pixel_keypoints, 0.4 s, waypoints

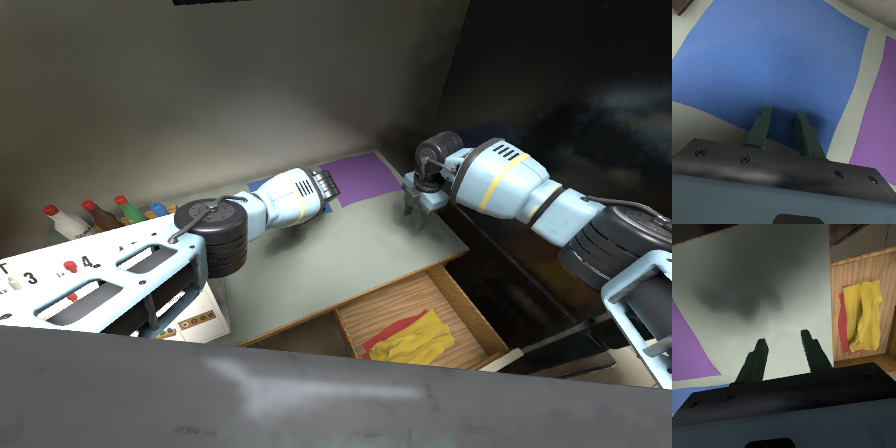R 213 -15 668, 0 64 77, 40 71 -58, 47. L -97 -56 814, -31 16 94, 83 -43 35, 34. Base. Head 5 50. Camera 1407, 0 -64 -77

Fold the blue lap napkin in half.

R589440500 L478462507477471506464481506
